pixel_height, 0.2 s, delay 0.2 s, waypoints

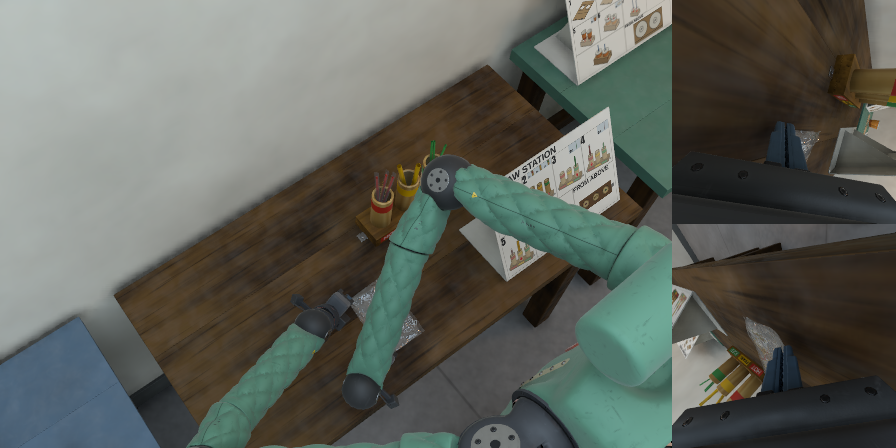R 117 1850 670, 30 66 69, -57 71 -42, 2. L 23 1850 801, 38 68 62, 56 -71 43, 2. Base. Camera 1876, 0 87 48, 100 0 0

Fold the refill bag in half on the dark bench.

R383348026499500501517 L345300026500500500517 B500500500
